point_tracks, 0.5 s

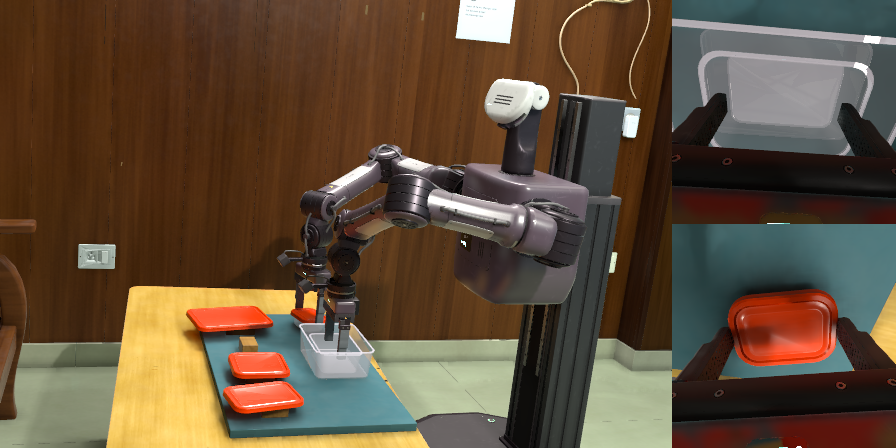R -70 229 2146, -10 97 21, -51 -23 83, 99. L -2 281 1916, -10 97 21, -25 -23 94, 107. Base. Camera 751, 9 -97 -21
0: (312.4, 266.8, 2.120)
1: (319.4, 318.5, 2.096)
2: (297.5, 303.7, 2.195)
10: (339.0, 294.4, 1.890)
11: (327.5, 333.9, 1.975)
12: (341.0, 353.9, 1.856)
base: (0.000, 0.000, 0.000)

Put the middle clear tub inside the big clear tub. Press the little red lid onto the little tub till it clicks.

0: (312.2, 271.4, 2.123)
1: (318.3, 322.6, 2.103)
2: (298.0, 308.6, 2.195)
10: (338.9, 294.6, 1.891)
11: (328.0, 334.9, 1.971)
12: (340.3, 353.1, 1.862)
